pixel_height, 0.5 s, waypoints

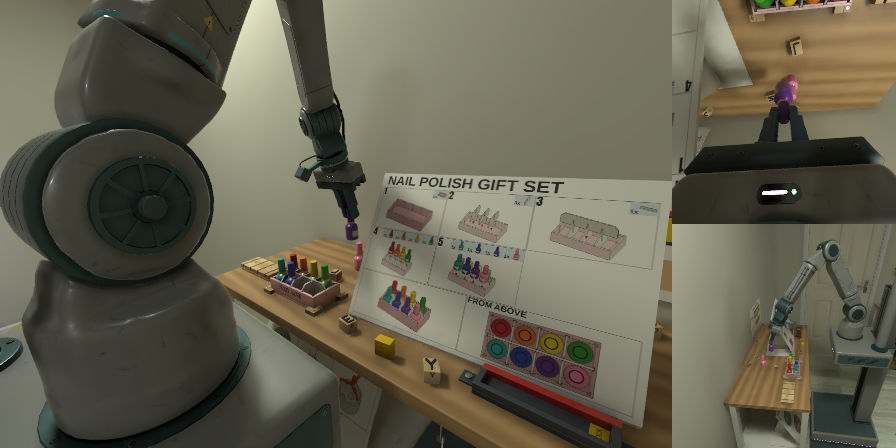R 25 170 705, 24 94 24, -73 2 68, 15. Base. Camera 341, -2 27 96, 100 6 0

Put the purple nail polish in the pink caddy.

R302233154497486504485
